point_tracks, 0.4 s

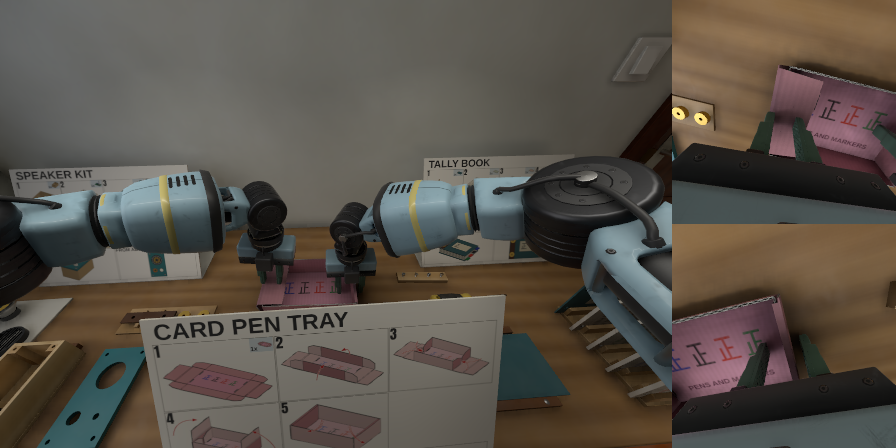R 35 163 574, 2 78 63, 100 -4 1, 43. L -154 129 536, -10 78 62, 99 6 9, 27. Base. Camera 1281, 0 -78 -63
0: (349.7, 254.5, 0.499)
1: (336.5, 287.2, 0.574)
2: (361.0, 286.3, 0.575)
10: (266.3, 240.2, 0.461)
11: (280.5, 277.2, 0.538)
12: (260.5, 276.4, 0.534)
base: (0.000, 0.000, 0.000)

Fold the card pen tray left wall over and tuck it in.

0: (348.3, 258.0, 0.507)
1: (336.2, 290.1, 0.582)
2: (360.8, 288.9, 0.582)
10: (244.0, 241.2, 0.464)
11: (276.3, 276.3, 0.538)
12: (244.6, 278.7, 0.539)
